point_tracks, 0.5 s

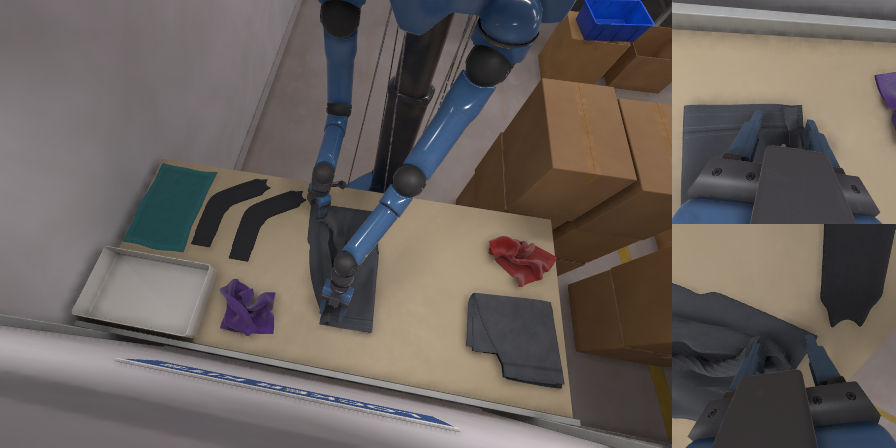R -76 -63 1283, -15 49 86, -50 -79 36, 60. L -15 309 1107, -20 82 53, -94 -32 14, 60. Base. Camera 1186, 0 -42 -91
0: (319.3, 190.1, 1.179)
1: (320.9, 214.9, 1.268)
2: (311.4, 199.8, 1.297)
10: (337.9, 287.0, 1.043)
11: (320.1, 307.7, 1.112)
12: (341.6, 315.9, 1.101)
base: (0.000, 0.000, 0.000)

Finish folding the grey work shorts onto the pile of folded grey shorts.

0: (317.0, 181.4, 1.128)
1: (322.5, 207.0, 1.220)
2: (308.3, 194.2, 1.243)
10: (340.0, 276.4, 0.995)
11: (322.9, 294.9, 1.078)
12: (344.9, 303.7, 1.066)
